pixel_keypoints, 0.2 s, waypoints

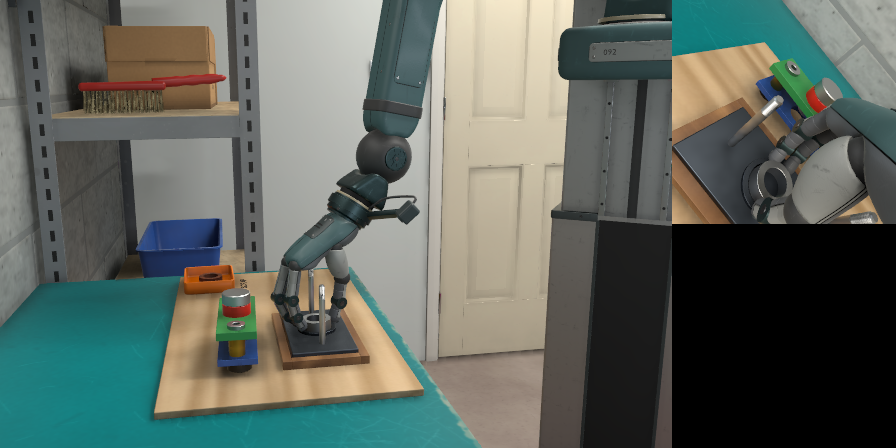R -28 124 899, 3 98 21, -92 11 -37, 34, tips 15 20 124, 24 69 126, 6 70 125. Base. Camera 350, -1 -98 -21

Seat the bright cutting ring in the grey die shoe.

R475507500503631503454643496t500489500i500512500m500512500 B500500501
